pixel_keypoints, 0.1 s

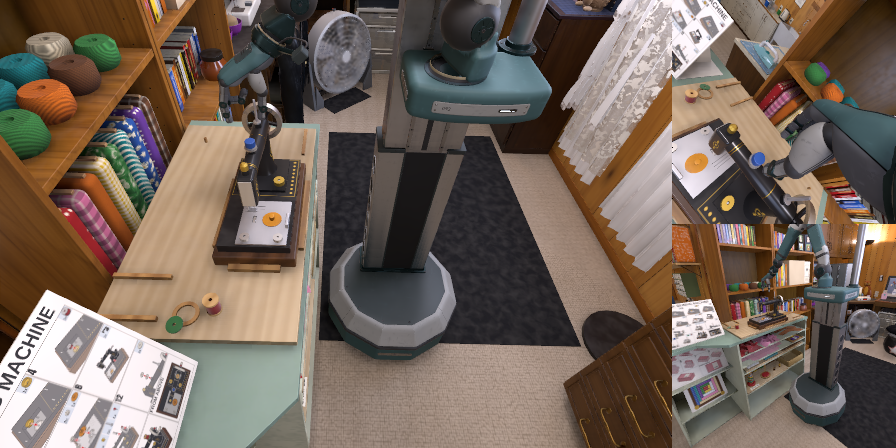R -185 -223 756, -5 67 74, -97 14 -19, 31, tips 15 16 126, 14 80 127, 6 43 74. Base. Camera 1606, 2 -66 -75

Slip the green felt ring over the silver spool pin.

R400248500430333505387339496t501473497i501526496m500501500
